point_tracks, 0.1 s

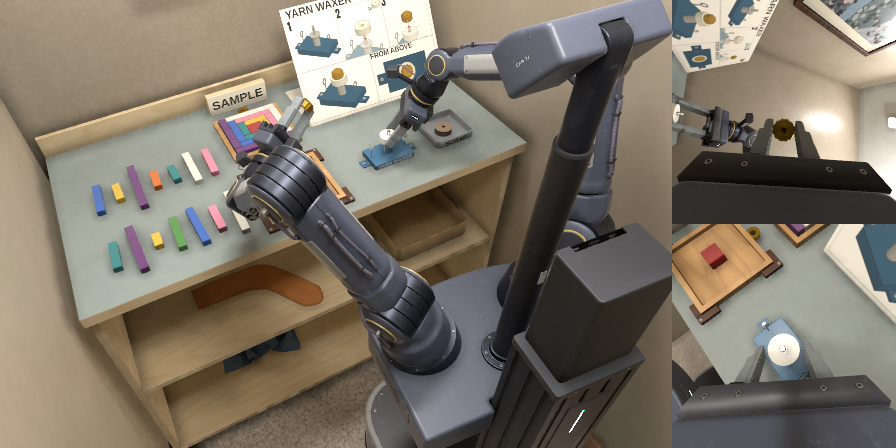R 134 -217 1325, -46 56 69, 12 -73 67, 54. L -69 -240 1138, 48 -86 19, -46 -43 -78, 30. Camera 1742, -5 -68 -73
0: (418.3, 97.9, 1.242)
1: (389.5, 143.1, 1.300)
2: (391.1, 124.2, 1.350)
10: (272.9, 155.6, 1.115)
11: (295.6, 100.3, 1.119)
12: (307.8, 114.6, 1.158)

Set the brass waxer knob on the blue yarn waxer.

0: (418.3, 95.3, 1.237)
1: (389.3, 140.9, 1.294)
2: (391.0, 121.9, 1.344)
10: (272.9, 155.5, 1.115)
11: (296.8, 101.6, 1.122)
12: (306.6, 113.1, 1.154)
